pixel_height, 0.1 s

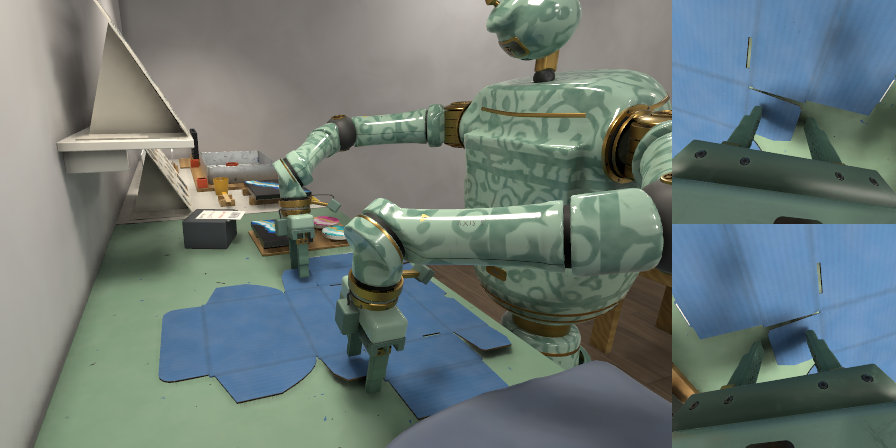R -73 369 845, 7 98 -16, 33 -18 -93, 60. L 45 370 510, -6 98 17, 34 18 -92, 60. Base. Camera 391, 1 30 95, 100 -2 0

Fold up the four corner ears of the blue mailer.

R300269022 L360360021 B500500500
